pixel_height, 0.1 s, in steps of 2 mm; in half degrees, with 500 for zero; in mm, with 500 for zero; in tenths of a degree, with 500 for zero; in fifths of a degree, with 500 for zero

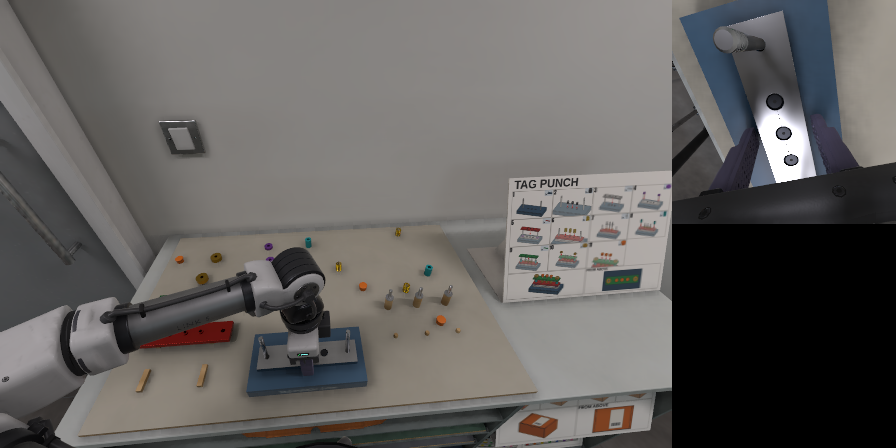R -54 533 262, 1 100 -1, -8 1 100, 54. Base. Head -5 39. Camera 1461, 0 63 78, 100 0 0

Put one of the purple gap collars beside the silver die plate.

R307350468
